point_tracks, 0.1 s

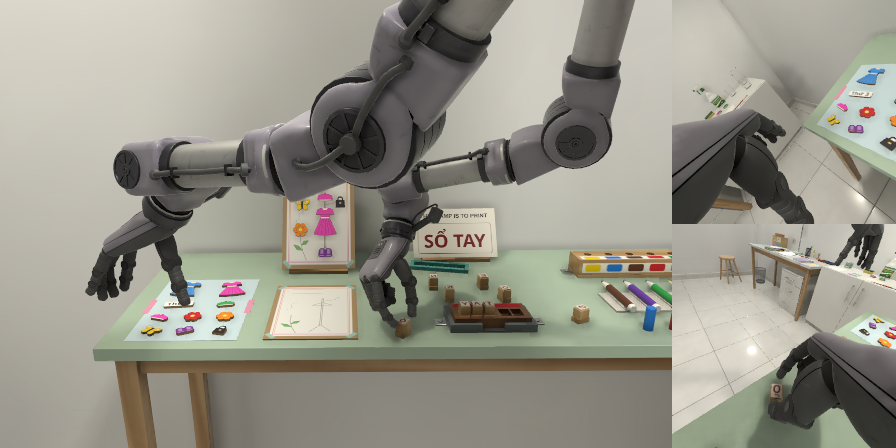R 113 160 956, 32 95 -1, -84 28 -47, 18, tips 15 23 124, 22 70 126, 5 43 74, -11 40 66, -27 37 59. L -272 99 794, 2 95 30, 93 10 -36, 96, tips 15 12 123, 26 -105 124, 5 -106 125, -16 -106 122, -40 -102 103. Base. Camera 477, -2 -95 -30
0: (377.2, 249.5, 0.957)
1: (407.6, 310.2, 0.965)
2: (390.5, 318.0, 0.947)
3: (0.015, 0.023, 0.124)
4: (0.022, 0.070, 0.126)
5: (0.005, 0.043, 0.074)
6: (-0.011, 0.040, 0.066)
7: (-0.027, 0.037, 0.059)
10: (139.0, 212.1, 0.758)
11: (182.0, 296.5, 0.773)
12: (118.0, 285.5, 0.815)
13: (0.015, 0.012, 0.123)
14: (0.026, -0.105, 0.124)
15: (0.005, -0.106, 0.125)
16: (-0.016, -0.106, 0.122)
17: (-0.040, -0.102, 0.103)
base: (0.000, 0.000, 0.000)

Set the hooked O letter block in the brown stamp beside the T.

0: (377.2, 253.8, 0.959)
1: (406.2, 314.8, 0.966)
2: (391.8, 321.5, 0.951)
3: (0.015, 0.028, 0.124)
4: (0.021, 0.064, 0.126)
6: (-0.012, 0.040, 0.066)
10: (139.3, 212.2, 0.758)
11: (182.4, 296.6, 0.774)
12: (118.4, 285.6, 0.815)
